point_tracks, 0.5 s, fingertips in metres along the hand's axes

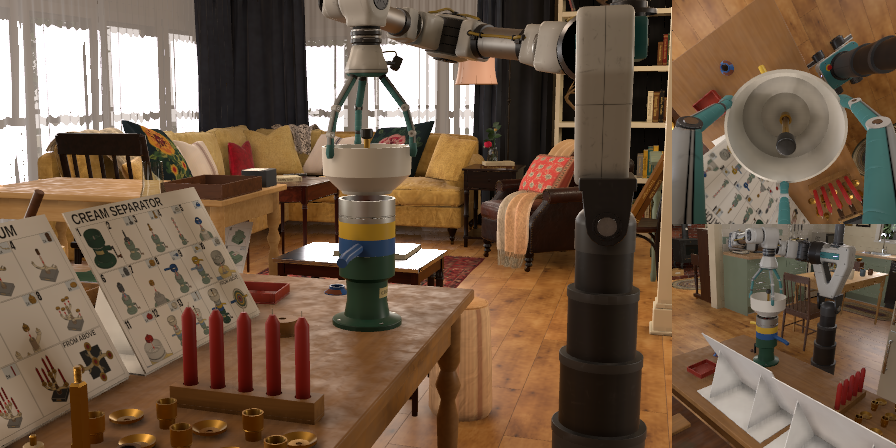R 60 -143 1679, 1 99 15, 17 15 -97, 169, tips 0 -88 201, 79 47 199, -79 47 199. Base. Camera 457, -1 -99 -15
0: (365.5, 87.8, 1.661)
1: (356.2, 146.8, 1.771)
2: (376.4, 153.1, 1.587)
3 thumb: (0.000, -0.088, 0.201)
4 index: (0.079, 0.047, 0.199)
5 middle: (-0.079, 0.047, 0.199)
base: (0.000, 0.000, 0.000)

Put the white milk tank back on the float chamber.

0: (365.5, 91.3, 1.665)
1: (356.9, 150.2, 1.768)
2: (375.5, 156.3, 1.598)
3 thumb: (0.000, -0.072, 0.204)
4 index: (0.042, 0.034, 0.205)
5 middle: (-0.042, 0.033, 0.205)
